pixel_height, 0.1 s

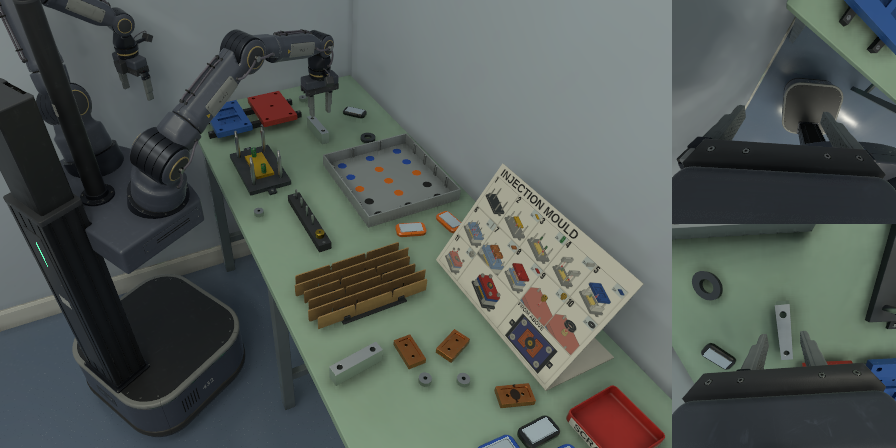R -53 953 1594, -1 100 -1, -90 -1 -44, 46. L -636 898 1626, 0 100 0, 80 0 -60, 110. Base. Camera 1058, 0 67 74, 100 0 0

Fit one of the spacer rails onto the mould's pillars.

R320111097501501499500 L137089160 B500500500
